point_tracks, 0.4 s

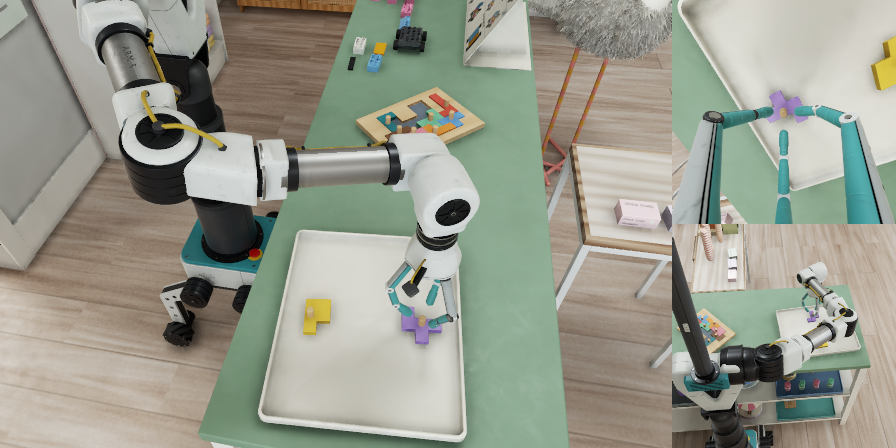R 153 153 909, 3 66 75, -48 -64 60, 37, tips 0 -25 199, 22 12 199, -22 12 199. Base. Camera 1660, -3 -66 -75
0: (429.7, 269.4, 0.820)
1: (432.4, 322.8, 0.892)
2: (413.4, 298.4, 0.926)
3: (0.000, -0.025, 0.199)
4: (0.022, 0.012, 0.199)
5: (-0.022, 0.012, 0.199)
base: (0.000, 0.000, 0.000)

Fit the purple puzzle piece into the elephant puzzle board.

0: (429.9, 272.8, 0.823)
1: (431.9, 324.6, 0.897)
2: (414.2, 302.2, 0.929)
3: (0.000, -0.021, 0.199)
4: (0.018, 0.010, 0.199)
5: (-0.018, 0.010, 0.199)
